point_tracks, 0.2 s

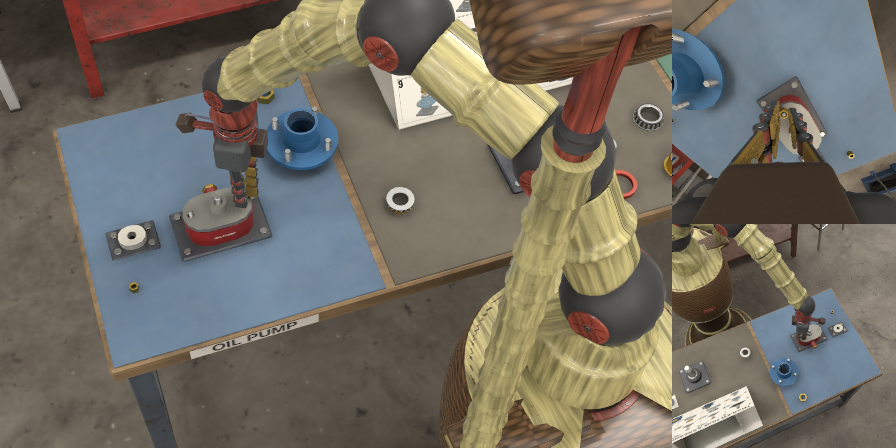R -157 -52 1738, -1 55 84, -18 82 -54, 13. Camera 1517, 1 -54 -84
0: (236.7, 148.6, 1.638)
1: (243.9, 183.9, 1.747)
2: (239.4, 200.0, 1.729)

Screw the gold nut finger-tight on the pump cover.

0: (237.1, 148.6, 1.637)
1: (245.5, 180.3, 1.751)
2: (238.8, 203.6, 1.725)
